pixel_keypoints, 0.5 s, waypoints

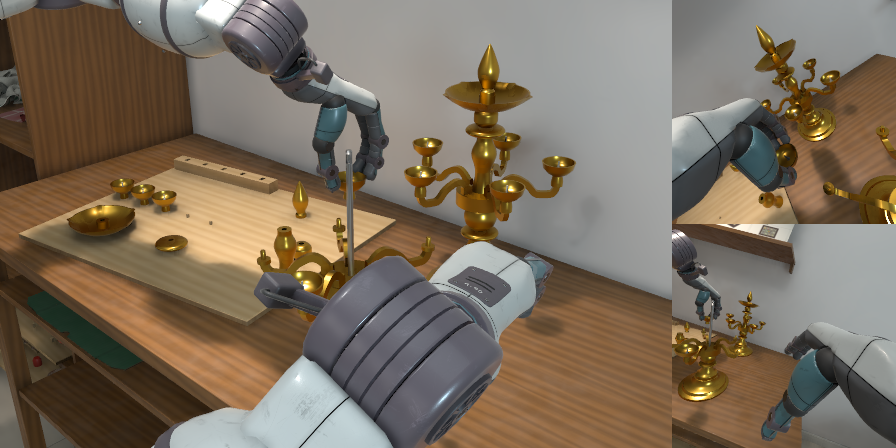R 105 108 675, 5 56 83, 64 -66 40, 119, tips 21 -14 152, 30 130 154, 6 130 155. L 18 -75 1153, 4 90 44, -71 34 -62, 42, tips 22 -27 153, 33 -90 155, 9 -89 155. Base. Camera 664, -3 -91 -42

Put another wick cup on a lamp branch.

R635584499574783500668604500t500500500i500500500m500500500 L576299397563440404587424399t501490498i499505499m500506499 B500500500
